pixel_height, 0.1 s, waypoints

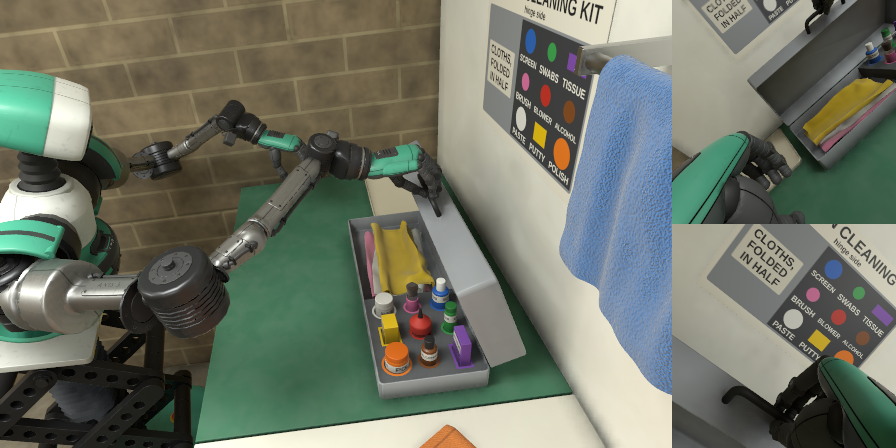R 131 448 780, 57 82 5, 82 -57 8, 0, tips 15 37 124, 21 52 125, 4 52 125, -13 53 122, -28 51 109. L -149 547 1067, 24 97 -6, -96 25 11, 37, tips 15 -21 125, 21 -73 125, 4 -73 125, -12 -73 121, -28 -76 109. Base. Camera 707, -5 55 84, 100 10 0

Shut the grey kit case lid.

R413192254501501498500t501514495i500495498m500498499r501494497l501499500 L298176160500499501501t499501499i500499500m500499499l500500500 B500500500
